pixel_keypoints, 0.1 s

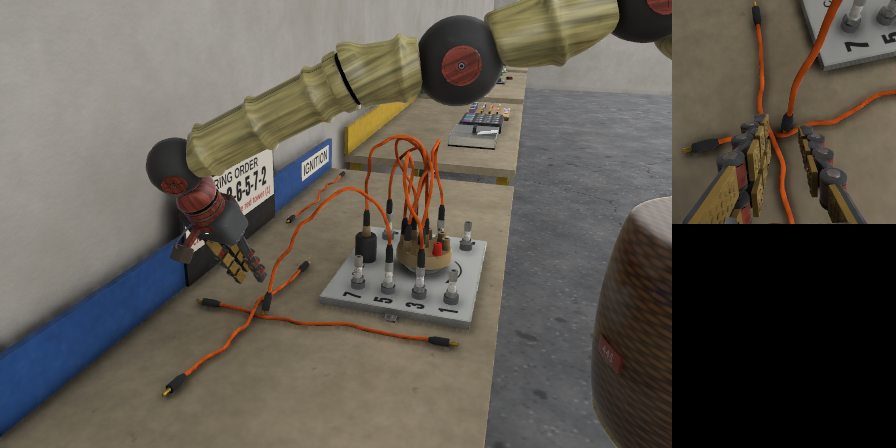R -157 84 1012, 27 60 75, 87 18 -45, 27. Base. Camera 572, 1 -93 -37

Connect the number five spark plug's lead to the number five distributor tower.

R390518522406570520427578521
